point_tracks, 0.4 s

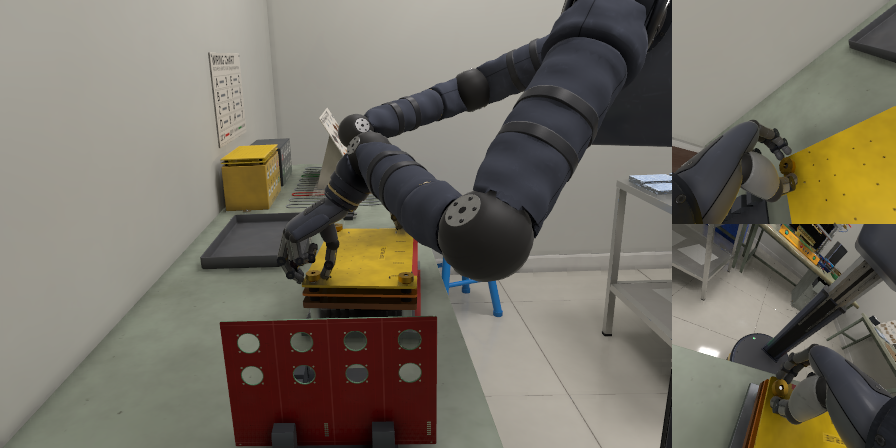R 153 0 1146, 5 96 29, 94 5 -34, 26, tips 15 27 125, 24 67 125, 7 67 125, -10 41 65, -22 39 60. L -40 81 909, 6 95 31, 100 -5 -3, 27, tips 15 -26 124, 23 -68 125, 6 -67 125, -10 -40 66, -22 -39 59. Base. Camera 448, -5 -96 -29
0: (407.0, 166.6, 1.112)
1: (397.1, 222.2, 1.154)
2: (418.4, 223.4, 1.138)
3: (0.015, 0.027, 0.125)
4: (0.024, 0.067, 0.125)
5: (0.007, 0.067, 0.125)
6: (-0.010, 0.041, 0.065)
7: (-0.022, 0.039, 0.060)
10: (305.5, 202.7, 0.872)
11: (324.9, 271.0, 0.908)
12: (296.9, 272.4, 0.909)
13: (0.015, -0.026, 0.124)
14: (0.023, -0.068, 0.125)
15: (0.006, -0.067, 0.125)
16: (-0.010, -0.040, 0.066)
17: (-0.022, -0.039, 0.059)
base: (0.000, 0.000, 0.000)

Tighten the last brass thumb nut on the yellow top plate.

0: (406.7, 166.5, 1.112)
1: (401.8, 222.9, 1.147)
2: (412.9, 222.3, 1.146)
3: (0.016, 0.043, 0.121)
4: (0.022, 0.059, 0.124)
5: (0.006, 0.060, 0.123)
6: (-0.010, 0.041, 0.064)
7: (-0.021, 0.039, 0.058)
10: (306.2, 202.3, 0.874)
11: (322.8, 269.4, 0.915)
12: (299.8, 273.7, 0.902)
13: (0.015, -0.029, 0.124)
14: (0.023, -0.063, 0.125)
15: (0.006, -0.062, 0.125)
16: (-0.010, -0.040, 0.065)
17: (-0.021, -0.039, 0.060)
